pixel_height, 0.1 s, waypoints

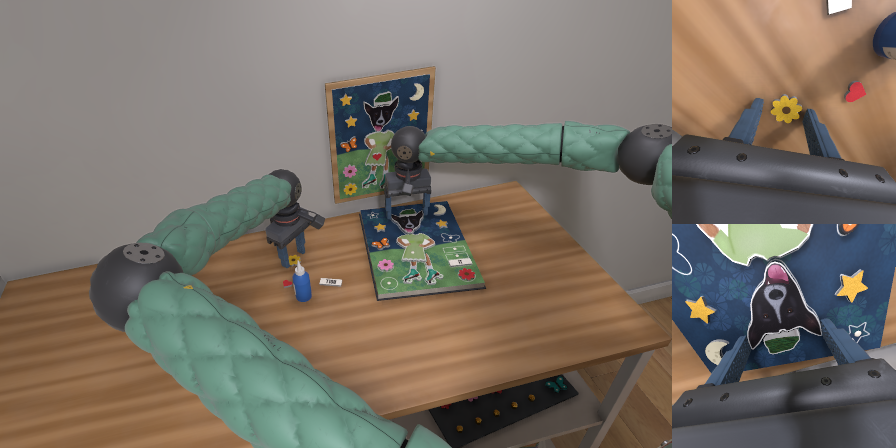R 141 800 1029, 0 100 0, -100 0 -9, 89. L -163 817 894, 0 100 0, -59 0 -81, 51. Base. Camera 835, -4 63 78, 100 7 0

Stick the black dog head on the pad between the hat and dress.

R406212032500499500495 L293255015500500500500 B500500500
